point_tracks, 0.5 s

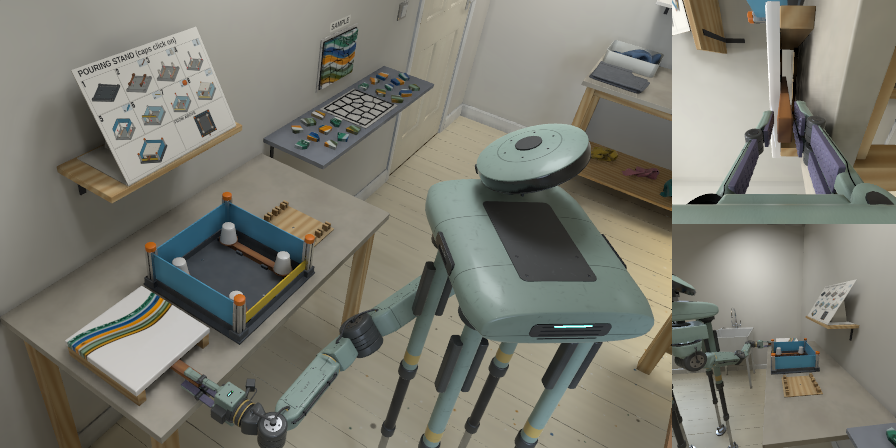R -354 381 1437, -84 -41 36, -11 77 62, 25. Base. Camera 2085, 11 -78 -62
0: (229.1, 403.0, 1.394)
1: (190.8, 372.2, 1.423)
2: (191.5, 383.4, 1.451)
base: (0.000, 0.000, 0.000)

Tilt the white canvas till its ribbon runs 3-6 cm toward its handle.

0: (229.1, 403.3, 1.394)
1: (190.9, 375.6, 1.430)
2: (191.3, 380.7, 1.443)
